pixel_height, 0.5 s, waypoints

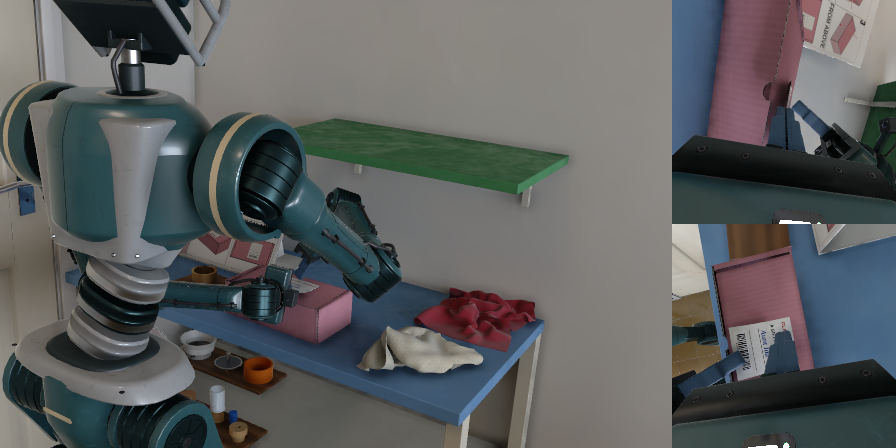R -48 621 1537, -40 86 30, 54 -4 84, 0. L -78 632 1467, 19 28 94, 17 -95 25, 0. Base. Camera 726, 1 31 95, 100 -5 0

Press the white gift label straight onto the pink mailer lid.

R301280086501500500500 L284287098500500500513 B500500500
